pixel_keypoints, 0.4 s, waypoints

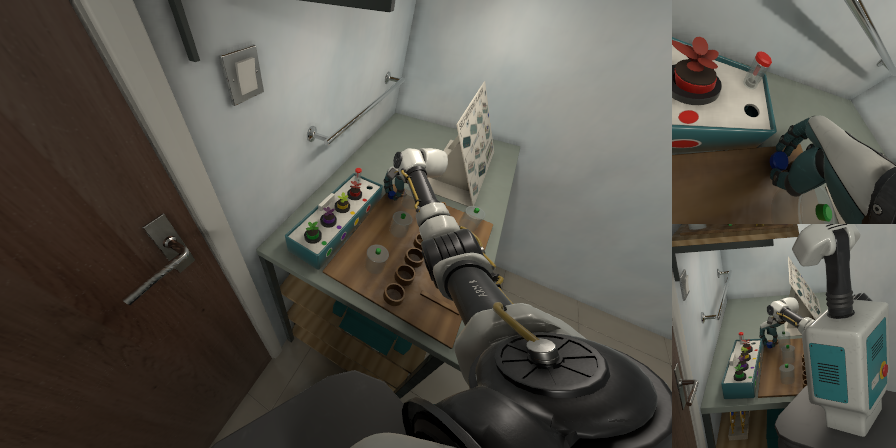R 197 -109 903, -3 65 76, -35 -72 60, 26, tips 15 25 124, 24 66 126, 7 66 125, -10 40 66, -21 39 59. Base. Head -28 45. Camera 623, 2 -67 -74

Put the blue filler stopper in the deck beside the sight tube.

R563404486558452493554443482t501512497i499494498m499493498r500500497l501500497 B500500500
